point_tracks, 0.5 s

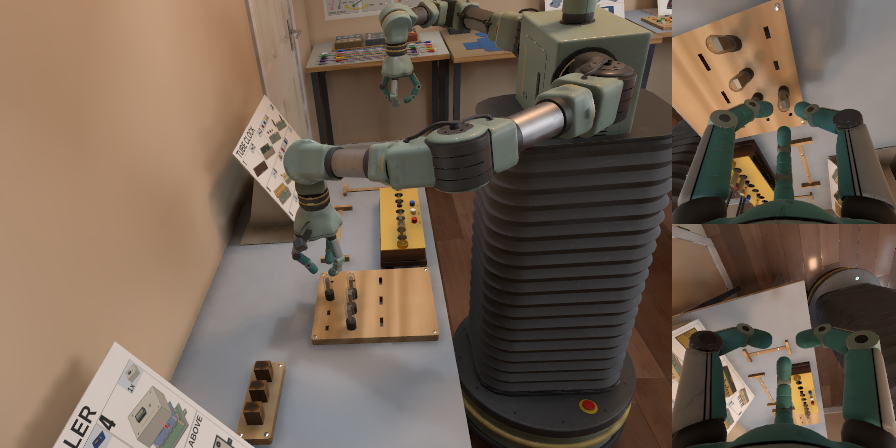R 191 -363 1504, 11 83 54, 66 34 -67, 30, tips 0 -23 132, 20 11 133, -20 11 133. L -24 85 1030, 11 83 54, -97 20 -11, 29, tips 0 22 146, 20 -12 147, -20 -11 147. Base. Camera 732, -11 -83 -54
0: (396.2, 63.0, 1.438)
1: (391.9, 101.5, 1.520)
2: (404.2, 104.5, 1.487)
3: (0.000, -0.023, 0.132)
4: (0.020, 0.011, 0.133)
5: (-0.020, 0.011, 0.133)
10: (315.8, 215.4, 0.965)
11: (312.0, 266.6, 1.027)
12: (335.2, 261.6, 1.032)
13: (0.000, 0.022, 0.146)
14: (0.020, -0.012, 0.147)
15: (-0.020, -0.011, 0.147)
base: (0.000, 0.000, 0.000)

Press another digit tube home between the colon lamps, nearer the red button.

0: (396.1, 63.1, 1.439)
1: (391.8, 101.5, 1.520)
2: (404.2, 104.6, 1.487)
5: (-0.019, 0.012, 0.133)
10: (317.8, 228.0, 0.981)
11: (313.9, 277.6, 1.044)
12: (336.7, 272.7, 1.049)
